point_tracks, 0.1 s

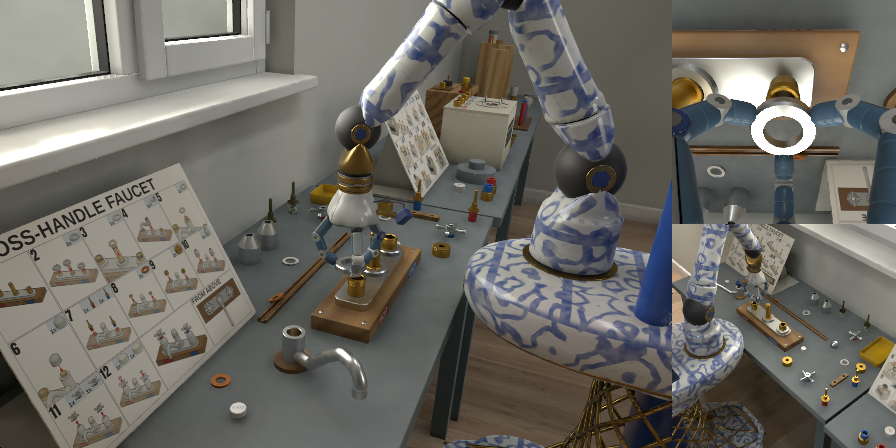R 25 76 1014, -4 92 40, -79 21 -57, 49, tips 0 -33 135, 28 16 134, -28 16 134. Base. Camera 556, 5 -92 -38
0: (352.7, 203.3, 0.966)
1: (363.7, 260.7, 1.034)
2: (333.8, 270.5, 0.994)
3: (0.000, -0.033, 0.135)
4: (0.028, 0.016, 0.134)
5: (-0.028, 0.016, 0.134)
base: (0.000, 0.000, 0.000)

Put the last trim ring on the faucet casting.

0: (358.8, 210.1, 0.967)
1: (366.4, 268.1, 1.030)
2: (343.2, 276.0, 0.999)
3: (0.000, -0.025, 0.132)
4: (0.017, 0.010, 0.129)
5: (-0.017, 0.010, 0.130)
